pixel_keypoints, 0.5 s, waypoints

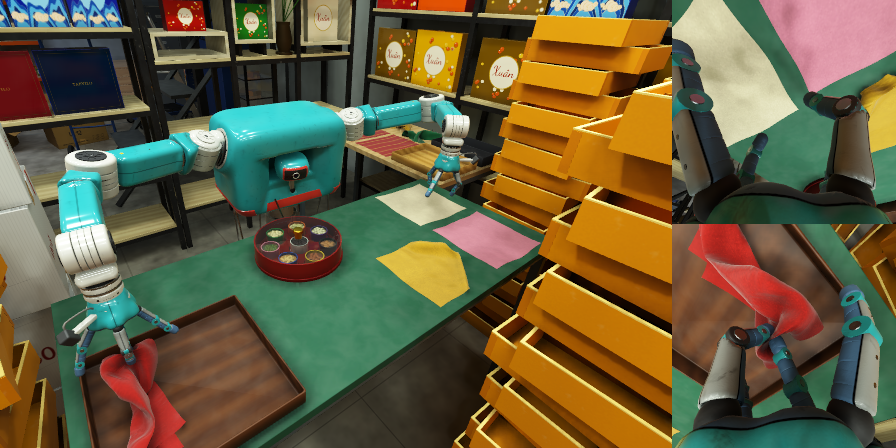R -386 235 666, 7 91 41, -59 -29 76, 0, tips 0 -24 125, 76 0 122, 0 -12 119, -83 0 119. L 359 -119 1213, -4 85 53, 71 39 -58, 61, tips 0 37 123, 97 0 108, 0 -37 123, -95 0 110. Base. Camera 648, 4 -85 -52

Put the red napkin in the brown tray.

R276620541296696550294686548t500534478i500500500m500472471r498500499 L611396500614451503595442498t500500500i500500500m500500500r498500498 B500500500
